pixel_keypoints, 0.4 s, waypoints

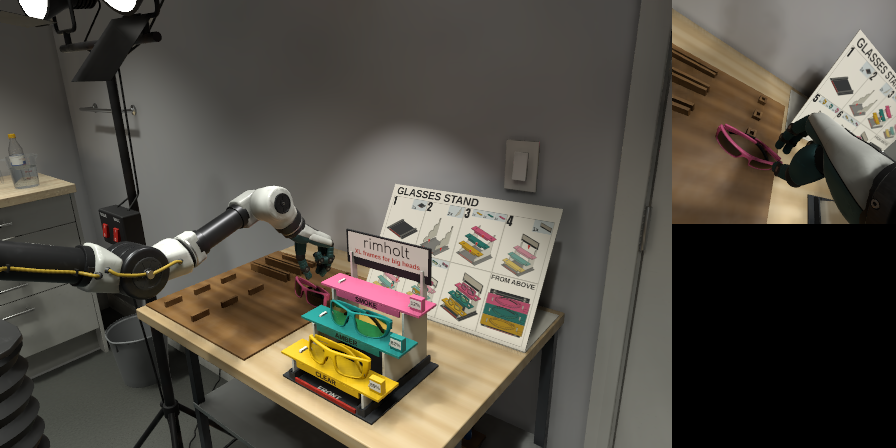R -52 115 1207, 5 95 32, 81 -22 54, 18, tips 15 30 125, 24 63 126, 7 64 126, -10 40 66, -21 39 60. Base. Camera 582, -5 -95 -31

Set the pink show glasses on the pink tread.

R465517533464588535473583529t500506500i500494500m499494500r500500499l500500500 B500500500
